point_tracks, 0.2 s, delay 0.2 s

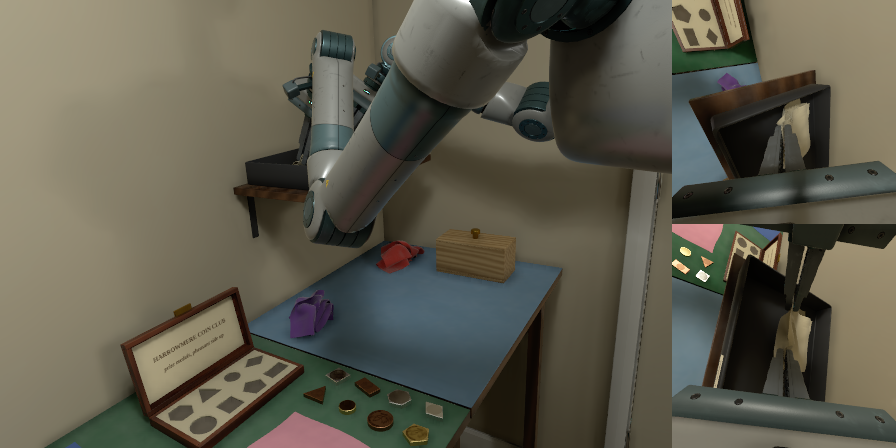R -5 -183 1173, -56 79 26, -72 -62 32, 4. L -70 -152 1096, -25 66 71, -72 -62 32, 4. Base. Camera 589, -8 -95 -30
0: (361.7, 104.8, 1.142)
1: (336.5, 149.9, 1.169)
2: (329.3, 144.2, 1.176)
10: (315.8, 112.0, 1.011)
11: (300.2, 152.5, 1.100)
12: (307.7, 158.8, 1.092)
base: (0.000, 0.000, 0.000)

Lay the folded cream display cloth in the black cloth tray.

0: (368.7, 114.3, 1.139)
1: (346.7, 161.3, 1.161)
2: (338.5, 155.8, 1.171)
10: (323.4, 122.9, 1.007)
11: (309.8, 165.3, 1.094)
12: (318.3, 171.3, 1.085)
